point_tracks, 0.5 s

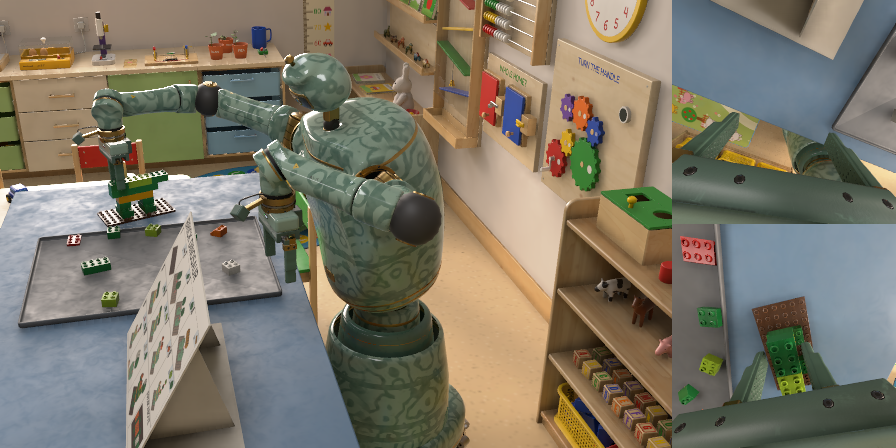R -586 -113 2089, 0 91 42, -53 -36 77, 45. L -111 77 1543, 0 90 43, -39 -39 83, 110. Base. Camera 893, 0 -90 -43
0: (111.3, 138.3, 2.038)
1: (120.6, 184.7, 2.064)
2: (113.1, 177.1, 2.114)
10: (276.8, 206.6, 1.491)
11: (268.6, 248.1, 1.597)
12: (290.3, 276.6, 1.488)
base: (0.000, 0.000, 0.000)

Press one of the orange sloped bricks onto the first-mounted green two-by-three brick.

0: (115.7, 135.0, 1.977)
1: (125.5, 182.5, 2.006)
2: (117.3, 175.5, 2.050)
10: (276.9, 206.6, 1.491)
11: (268.7, 248.1, 1.597)
12: (290.3, 276.6, 1.488)
